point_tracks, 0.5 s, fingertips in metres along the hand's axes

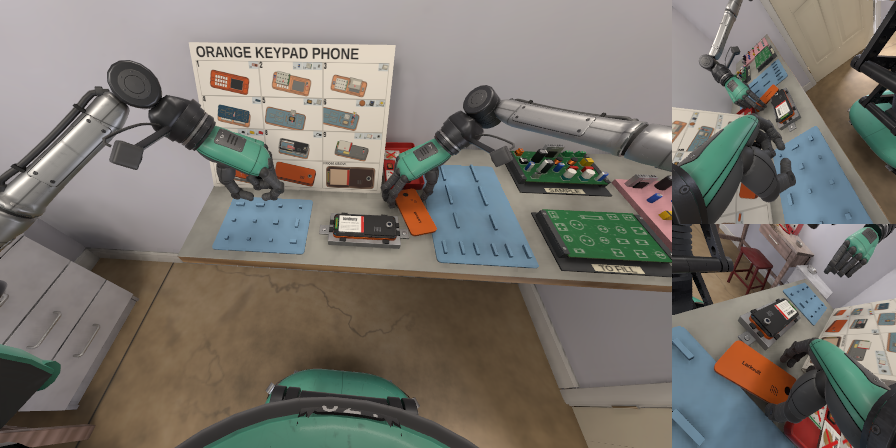R 167 -60 564, 1 60 80, -98 16 -11, 67, tips 15 5 125, 24 87 125, 7 87 125, -10 41 66, -21 39 60. L -143 -46 451, 1 59 81, -100 0 1, 5, tips 18 -33 107, 18 -62 108, 6 -43 74, -10 -40 66, -21 -39 59. Base. Head 5 46. Camera 432, -1 -60 -80
0: (420.6, 154.9, 0.469)
1: (424.1, 194.5, 0.569)
2: (388.9, 200.2, 0.560)
3 thumb: (0.015, 0.005, 0.125)
4 index: (0.024, 0.087, 0.125)
5 middle: (0.007, 0.087, 0.125)
6 ring: (-0.010, 0.041, 0.066)
7 little: (-0.021, 0.039, 0.060)
10: (236.7, 143.8, 0.354)
11: (251.9, 198.6, 0.451)
12: (265.2, 198.6, 0.451)
13 thumb: (0.018, -0.033, 0.107)
14 index: (0.018, -0.062, 0.108)
15 middle: (0.006, -0.043, 0.074)
16 ring: (-0.010, -0.040, 0.066)
17 little: (-0.021, -0.039, 0.059)
base: (0.000, 0.000, 0.000)
head: (0.084, 0.804)

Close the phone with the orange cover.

0: (419.7, 157.0, 0.473)
1: (423.4, 195.9, 0.574)
2: (388.3, 201.6, 0.564)
3 thumb: (0.015, 0.006, 0.125)
4 index: (0.024, 0.088, 0.125)
6 ring: (-0.010, 0.040, 0.065)
10: (236.7, 143.8, 0.354)
11: (251.9, 198.6, 0.451)
12: (265.3, 198.6, 0.451)
13 thumb: (0.018, -0.032, 0.107)
14 index: (0.018, -0.061, 0.108)
17 little: (-0.022, -0.039, 0.059)
